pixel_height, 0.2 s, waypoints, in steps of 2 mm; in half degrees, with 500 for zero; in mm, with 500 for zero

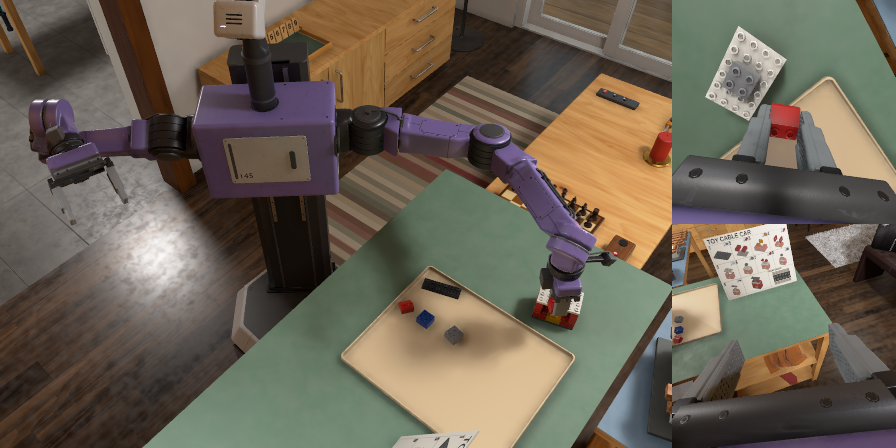R -508 835 815, 48 48 -73, -81 -7 -58, 94. L 439 1130 758, 10 99 0, -3 0 -100, 30. Camera 2033, -4 74 67, 100 5 0

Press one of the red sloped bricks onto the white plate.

R097206599 L572294454500524500486
